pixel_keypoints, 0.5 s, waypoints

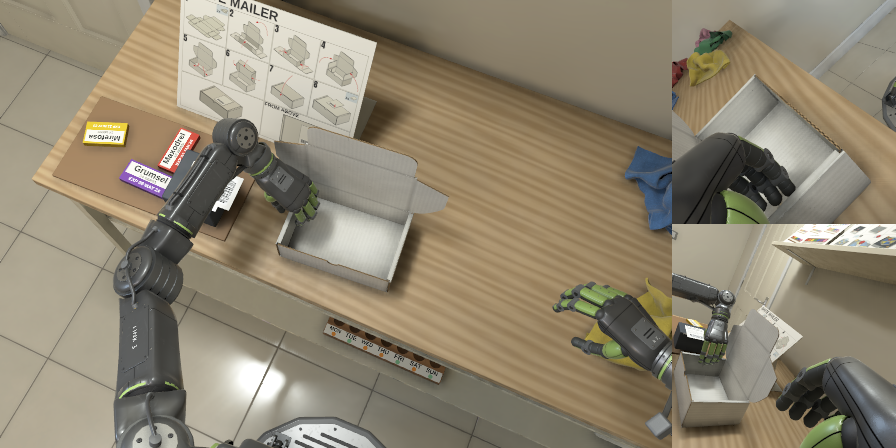R 367 156 987, -46 6 88, -44 -88 -17, 50, tips 15 14 124, 21 79 125, 4 79 125, -13 79 122, -27 82 109. L -93 -21 1286, 4 38 92, -85 -47 23, 30, tips 15 -25 124, 21 -69 125, 4 -69 125, -12 -69 121, -28 -71 109. Base. Camera 2058, 0 -37 -93

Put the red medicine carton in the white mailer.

R800657500740674500725621500t500500500i500500500r500500500l500500500 L439429456438464459457476461t500500500i500500500m500499500r500500500l500500500 B500500500
